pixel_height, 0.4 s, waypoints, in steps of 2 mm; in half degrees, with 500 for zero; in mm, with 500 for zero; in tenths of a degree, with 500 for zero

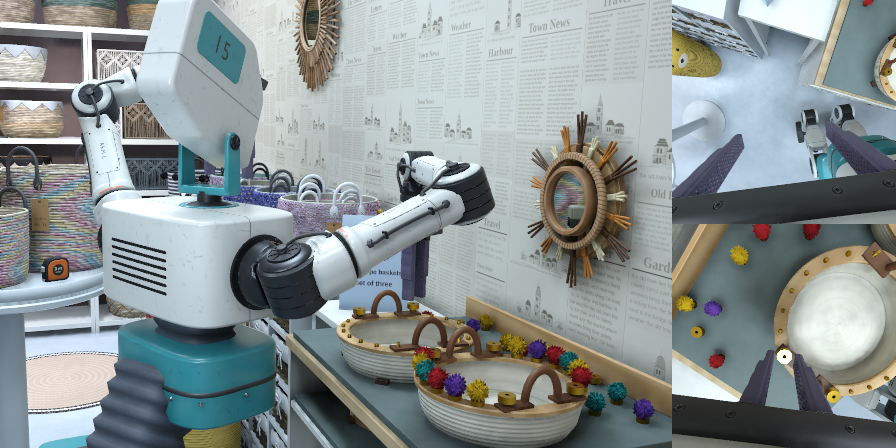R 166 348 1461, 0 100 0, -65 0 -76, 31. L -238 118 1625, 0 100 0, 70 0 -71, 128. Base. Camera 1274, 0 14 99, 100 -2 0

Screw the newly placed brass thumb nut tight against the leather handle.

R413296458500394500500 L227170578 B500500500
